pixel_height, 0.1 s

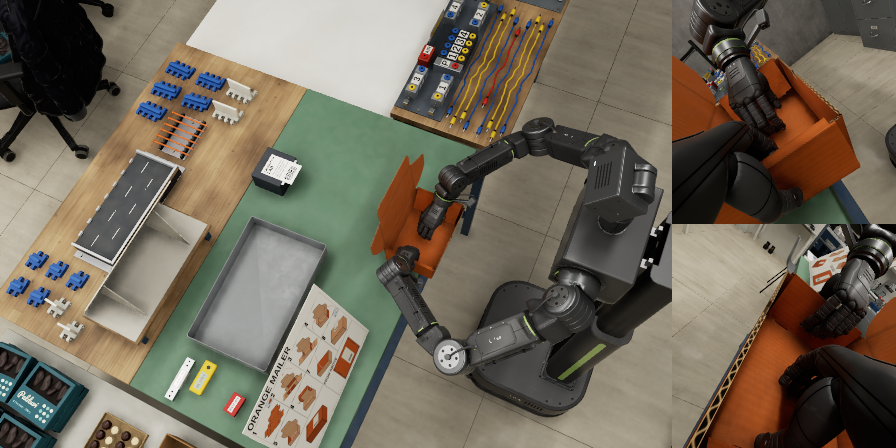R 166 1839 814, 0 100 -1, -63 -1 -77, 50, tips 13 8 104, 18 72 105, 4 70 105, -10 72 102, -23 73 92. L 91 1816 689, 10 100 0, -39 4 -92, 15, tips 13 -27 104, 17 -54 106, 3 -55 105, -10 -57 102, -23 -58 91. Base. Camera 1853, -7 91 42, 100 8 0

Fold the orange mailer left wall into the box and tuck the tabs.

R433230008499500500501t500501500i500500500m500502500r500499500l500501500 L412264033484500508503t500501499i500499499m500497500r500498500l500497500 B500500500
